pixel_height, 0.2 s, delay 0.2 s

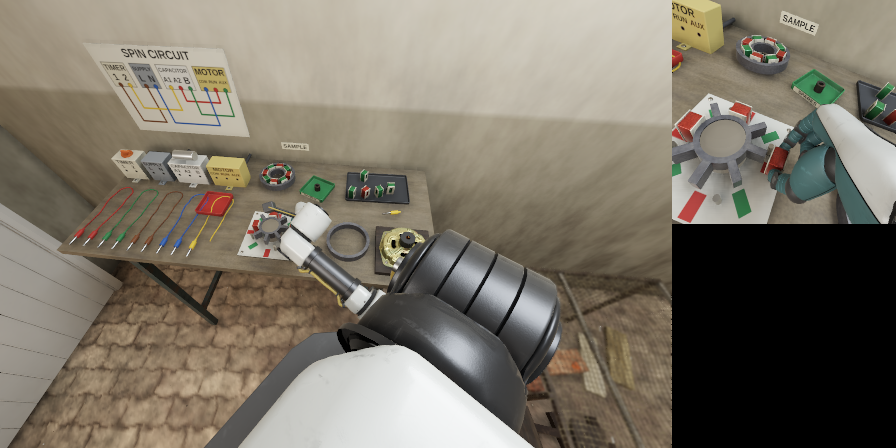R -130 630 474, -37 93 4, 12 0 99, 11, tips 15 29 124, 15 65 125, 6 45 63, -10 43 56, -22 42 51. Base. Head -49 52. Camera 685, 0 79 61, 100 0 0

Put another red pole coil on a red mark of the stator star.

R292226055504498500489t501511497i502489496m500500500r500500500l501500500 B500500500
